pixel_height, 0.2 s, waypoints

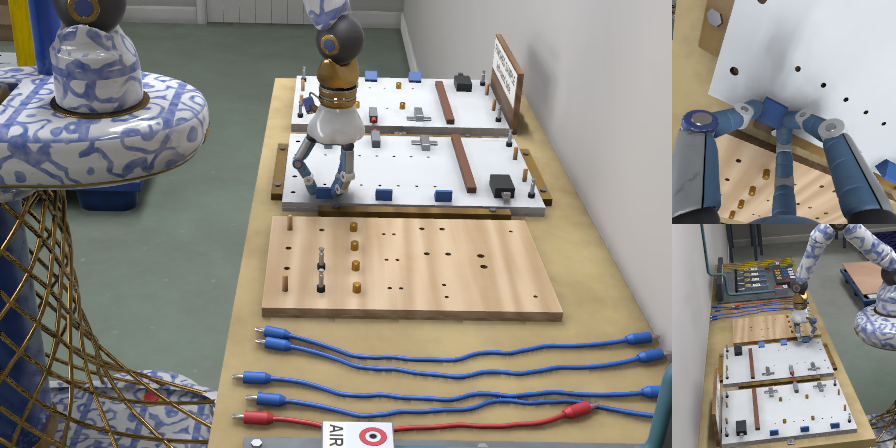R 12 644 1352, -2 100 0, 100 2 1, 15, tips 0 -33 146, 6 4 145, -6 4 145. Base. Camera 681, 1 47 88, 100 -2 0

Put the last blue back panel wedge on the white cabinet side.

R332192028500501499506t500534484i474478472m525480474 B499500500
